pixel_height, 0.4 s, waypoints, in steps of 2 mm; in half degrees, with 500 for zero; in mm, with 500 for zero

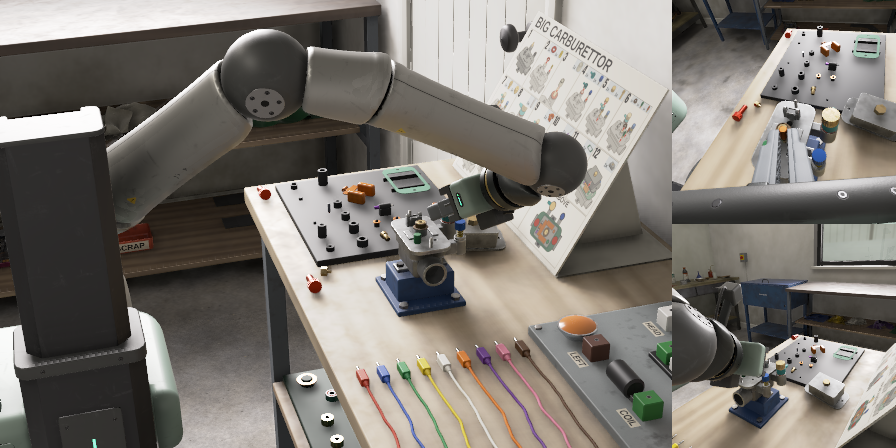R 120 654 1366, -54 55 63, 78 6 62, 7. Camera 1649, -2 44 90, 100 3 0

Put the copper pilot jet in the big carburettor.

R442224486510486500499
